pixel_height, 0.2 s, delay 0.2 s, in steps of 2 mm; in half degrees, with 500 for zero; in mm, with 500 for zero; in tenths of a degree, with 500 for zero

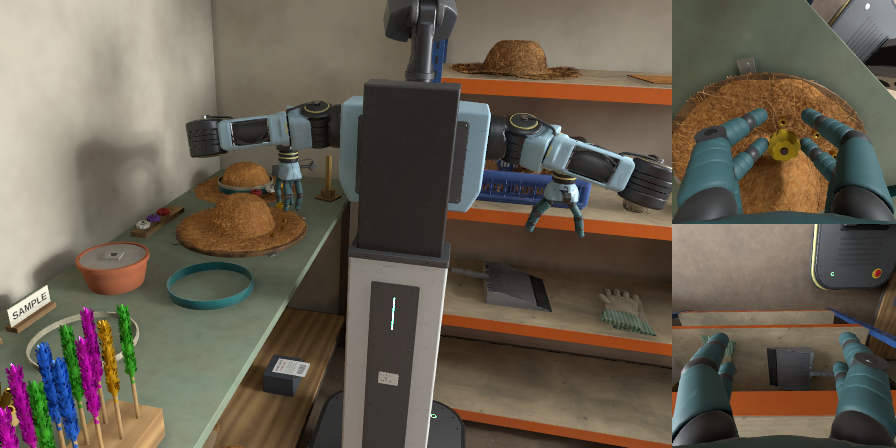R 616 541 1353, 0 100 0, -98 0 22, 112, tips 19 -66 131, 19 66 131, -19 66 131, -19 -66 131. L -131 552 1524, 0 100 -3, 42 -3 -91, 34, tips 19 25 131, 19 -25 131, -19 -25 131, -19 26 131. Base. Camera 1386, 1 37 93, 100 -3 0

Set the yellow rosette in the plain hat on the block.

R553227423t500500500i500500500m500500500r500500500 L289209406500500500499i500500500m500501499r500498500 B500500500
